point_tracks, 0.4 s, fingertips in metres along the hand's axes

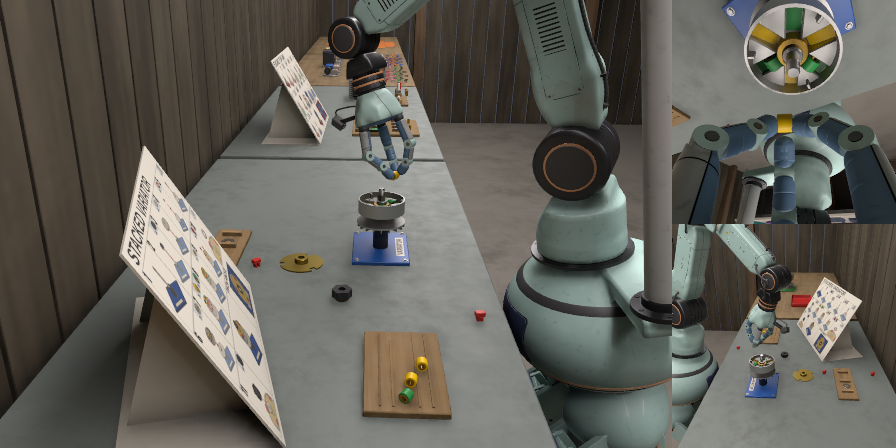R 111 -102 1173, 31 94 15, 85 -34 39, 11, tips 0 -14 147, 13 8 147, -10 6 145. Base. Camera 512, 0 -93 -37
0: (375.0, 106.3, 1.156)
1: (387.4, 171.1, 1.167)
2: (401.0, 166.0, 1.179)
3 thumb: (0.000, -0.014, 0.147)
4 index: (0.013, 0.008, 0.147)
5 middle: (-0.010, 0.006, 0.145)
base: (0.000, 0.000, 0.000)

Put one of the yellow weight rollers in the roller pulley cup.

0: (373.9, 115.5, 1.170)
1: (389.1, 178.4, 1.184)
2: (397.8, 175.0, 1.192)
3 thumb: (0.000, -0.011, 0.145)
4 index: (0.010, 0.004, 0.145)
